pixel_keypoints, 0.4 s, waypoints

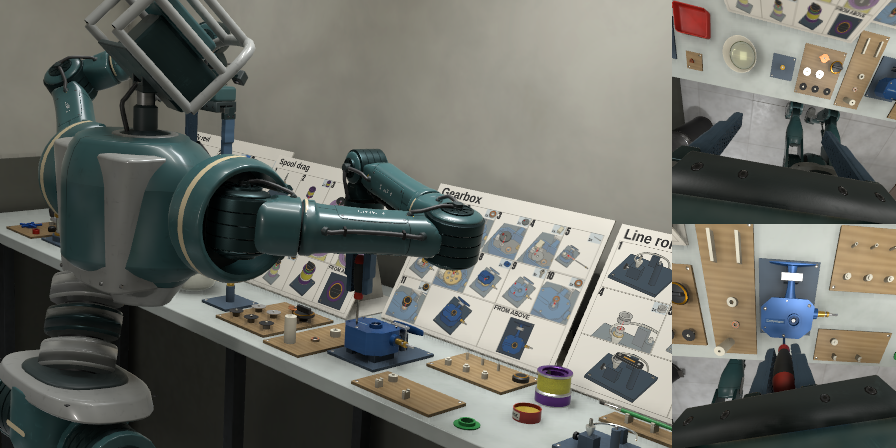R 41 107 1853, -5 98 20, 85 15 -51, 20. L -245 -148 2056, -5 98 20, 64 19 -74, 110. Base. Camera 1416, 5 -98 -20

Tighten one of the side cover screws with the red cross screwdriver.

R526490500516590495528590505 L374291500
